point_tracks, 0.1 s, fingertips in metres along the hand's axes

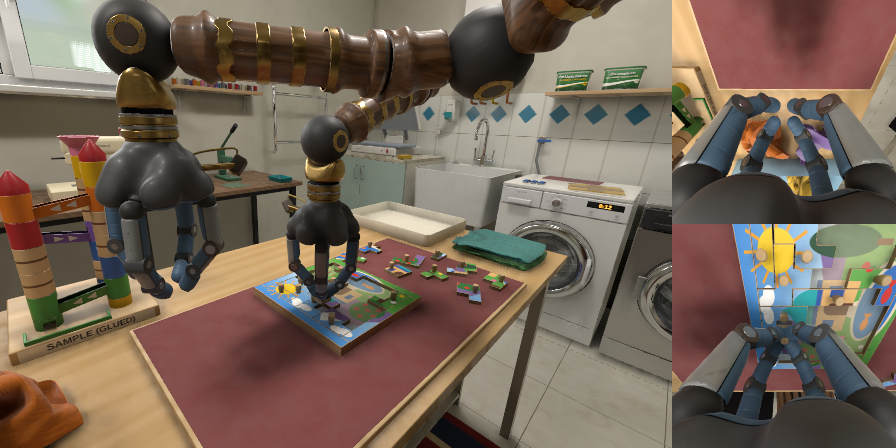R -27 125 639, -3 95 31, 100 3 0, 7, tips 0 -13 179, 14 0 179, 0 14 179, -13 0 179. L -222 73 437, -3 95 30, 100 3 0, 22, tips 0 20 179, 21 0 179, 0 -21 179, -21 0 179. Camera 388, 3 -95 -30
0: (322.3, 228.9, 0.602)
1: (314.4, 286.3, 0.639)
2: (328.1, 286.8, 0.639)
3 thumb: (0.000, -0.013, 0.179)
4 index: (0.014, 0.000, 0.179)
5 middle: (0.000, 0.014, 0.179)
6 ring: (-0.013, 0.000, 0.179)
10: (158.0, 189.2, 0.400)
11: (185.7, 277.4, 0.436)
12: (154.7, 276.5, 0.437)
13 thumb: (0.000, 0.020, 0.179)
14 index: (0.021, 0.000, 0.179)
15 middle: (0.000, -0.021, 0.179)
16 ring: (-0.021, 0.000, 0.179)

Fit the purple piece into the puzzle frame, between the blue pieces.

0: (322.6, 233.5, 0.605)
1: (316.3, 290.4, 0.642)
2: (326.4, 290.8, 0.642)
3 thumb: (0.000, -0.003, 0.173)
4 index: (-0.002, 0.000, 0.169)
5 middle: (0.000, -0.001, 0.170)
6 ring: (0.002, 0.000, 0.170)
10: (158.1, 189.3, 0.400)
11: (185.6, 277.5, 0.437)
12: (155.0, 276.6, 0.437)
13 thumb: (0.000, 0.020, 0.178)
